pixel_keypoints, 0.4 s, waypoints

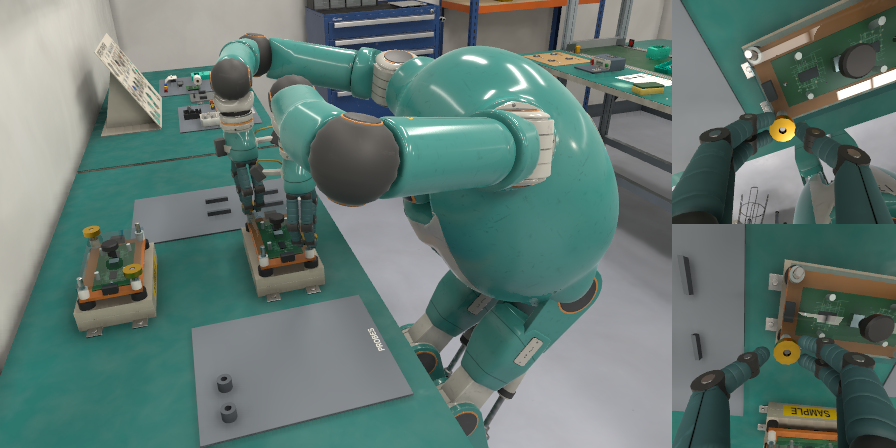R -172 -45 1071, 5 89 46, 44 39 -81, 31, tips 0 -24 145, 12 23 147, -12 23 147. L -48 17 941, 7 87 49, 15 -49 86, 21, tips 0 20 146, 12 -17 146, -12 -19 147. Base. Camera 1347, -5 -88 -46

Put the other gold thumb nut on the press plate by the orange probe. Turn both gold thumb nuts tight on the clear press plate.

R403376499399463485423465513t500500500i500500500m500500500 L465417500480510485466517511t500489496i500505498m500508497 B500500500
